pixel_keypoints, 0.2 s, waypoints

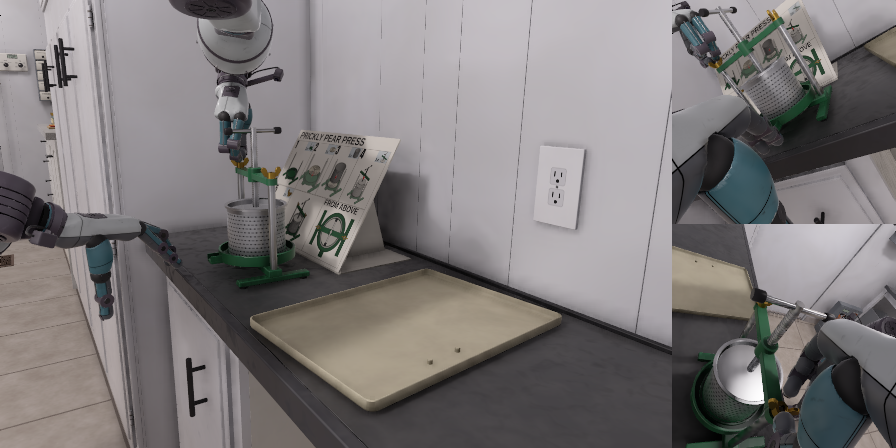R -210 -133 1085, 0 97 23, -2 23 -97, 9, tips 24 36 134, 26 77 135, 9 55 93. L -335 101 871, 23 83 51, -56 54 -63, 119, tips 21 14 152, 30 -130 154, 6 -130 154. Camera 338, 0 -97 -23

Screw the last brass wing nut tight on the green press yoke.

R399322502403407499400409505t500502499i500498499m500499499 L273500500t500500500i500500500m500500500
